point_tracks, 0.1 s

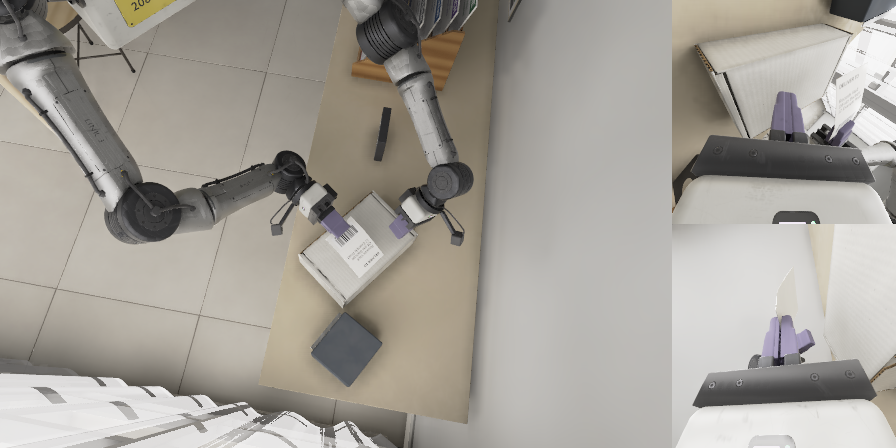R 8 12 992, 69 72 -8, -12 23 97, 0. L 142 12 1043, -53 58 62, -64 21 -74, 0. Camera 1891, 3 -33 -94
0: (301.0, 188.8, 1.002)
1: (339.5, 227.3, 0.982)
2: (338.2, 229.4, 1.002)
10: (432.3, 195.7, 0.969)
11: (395.0, 229.3, 1.035)
12: (399.7, 227.4, 1.050)

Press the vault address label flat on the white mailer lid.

0: (309.6, 181.3, 1.037)
1: (345.9, 219.2, 1.016)
2: (344.6, 221.4, 1.035)
10: (432.3, 195.7, 0.969)
11: (395.0, 229.3, 1.035)
12: (399.8, 227.4, 1.050)
